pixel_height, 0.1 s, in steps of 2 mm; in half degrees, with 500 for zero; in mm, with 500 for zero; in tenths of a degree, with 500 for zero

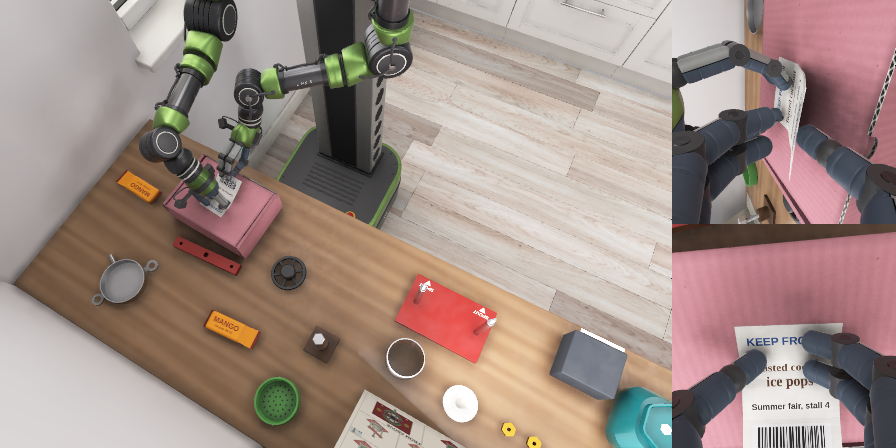R -380 1064 516, 0 100 -1, -86 0 51, 25, tips 0 -21 145, 12 21 146, -12 20 147. L -339 1037 586, -45 47 -76, 24 88 40, 15, tips 0 17 146, 12 -15 146, -12 -15 147. Base. Camera 1965, -5 92 39, 100 5 0

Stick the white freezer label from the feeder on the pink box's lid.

R215202447501500499486t500508497i500493498m500492498 L228173464t500499500i500501500m500500500 B500500500
